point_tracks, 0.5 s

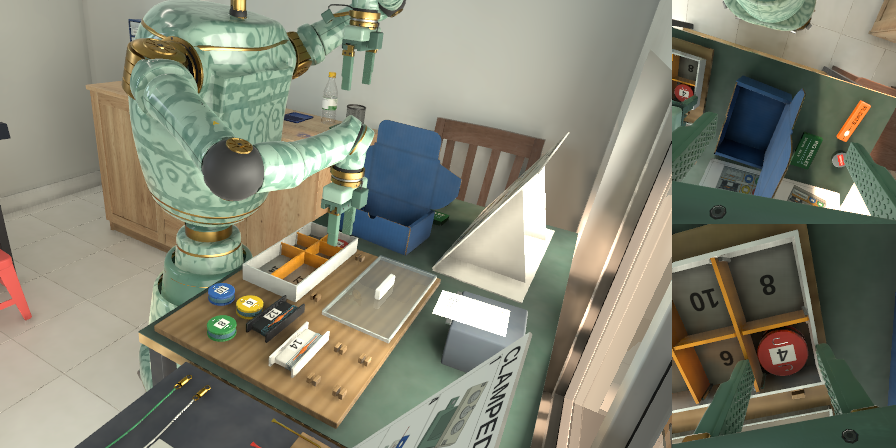R 9 22 1010, -10 89 44, 49 -34 80, 54. L 49 -334 1108, -10 89 44, 43 -36 83, 110. Camera 519, 10 -89 -44
0: (345.3, 180.8, 0.958)
1: (330.5, 239.5, 0.980)
2: (347.5, 227.1, 1.040)
10: (362.4, 25.5, 1.056)
11: (366.4, 77.8, 1.162)
12: (344.5, 83.8, 1.054)

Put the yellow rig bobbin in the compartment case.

0: (329.8, 174.3, 0.898)
1: (314.5, 237.0, 0.921)
2: (333.5, 223.9, 0.981)
10: (362.3, 25.5, 1.056)
11: (366.4, 77.8, 1.162)
12: (344.4, 83.8, 1.055)
